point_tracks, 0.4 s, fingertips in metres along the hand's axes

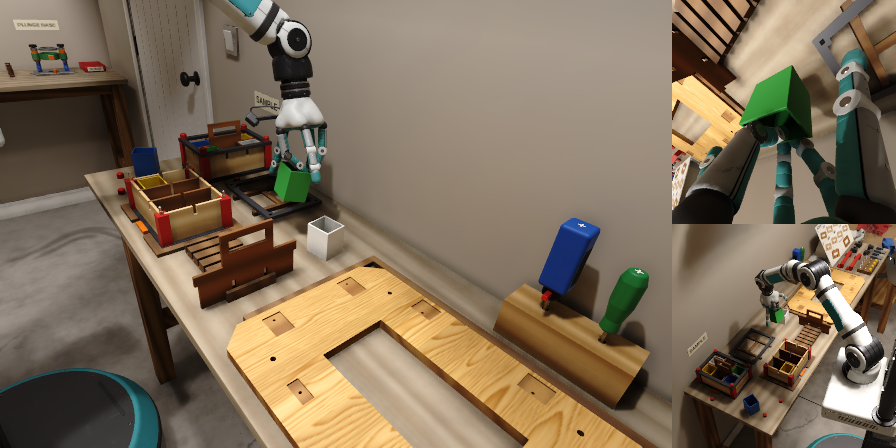R -63 -113 838, 11 95 30, 82 -25 51, 0, tips 0 -4 143, 97 -31 142, 6 8 148, -5 8 148, -89 -29 145. Base. Camera 484, 7 -86 -51
0: (297.5, 111.9, 0.803)
1: (301.3, 170.8, 0.833)
2: (309.4, 169.1, 0.843)
3 thumb: (0.000, -0.004, 0.143)
4 index: (0.097, -0.031, 0.142)
5 middle: (0.006, 0.008, 0.148)
6 ring: (-0.005, 0.008, 0.148)
7 little: (-0.089, -0.029, 0.145)
base: (0.000, 0.000, 0.000)

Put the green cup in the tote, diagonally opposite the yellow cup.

0: (282.1, 100.1, 0.783)
1: (274.4, 160.1, 0.822)
2: (295.4, 159.7, 0.826)
3 thumb: (0.000, 0.018, 0.125)
4 index: (0.099, -0.032, 0.140)
5 middle: (-0.011, -0.016, 0.125)
6 ring: (0.013, -0.018, 0.123)
